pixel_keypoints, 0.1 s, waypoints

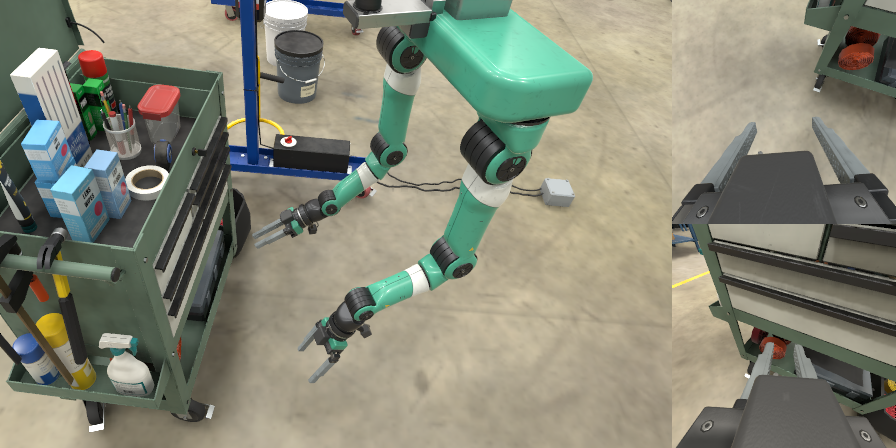R -234 48 1496, -88 45 12, -28 -71 64, 28. L -71 352 1260, -53 69 49, -34 -70 62, 80. Base. Camera 1853, 9 -68 -72

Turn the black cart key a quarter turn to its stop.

R451458464411481457411463459 L496664499465680499477731499 B500500500
